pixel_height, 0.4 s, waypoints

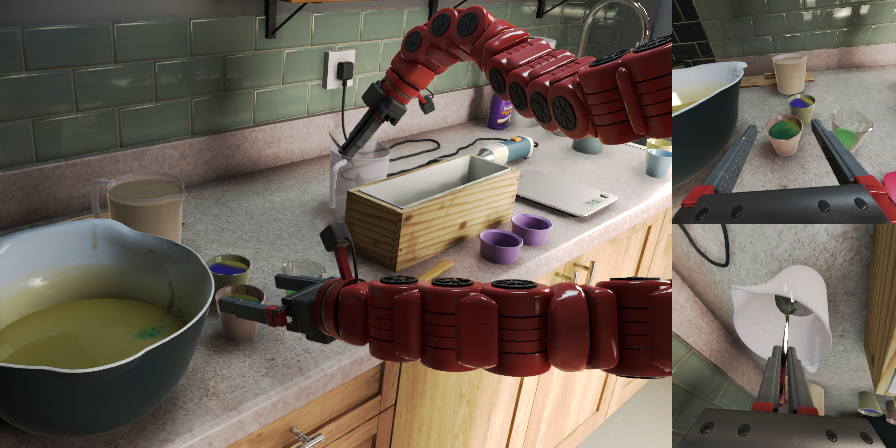R 48 393 1204, -54 84 5, 30 24 -92, 8. L -70 435 739, -69 31 66, 69 0 72, 80. Camera 510, 3 41 91, 100 -7 0

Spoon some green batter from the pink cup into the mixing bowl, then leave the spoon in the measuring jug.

R347156108498500502516 L261288086500500500500
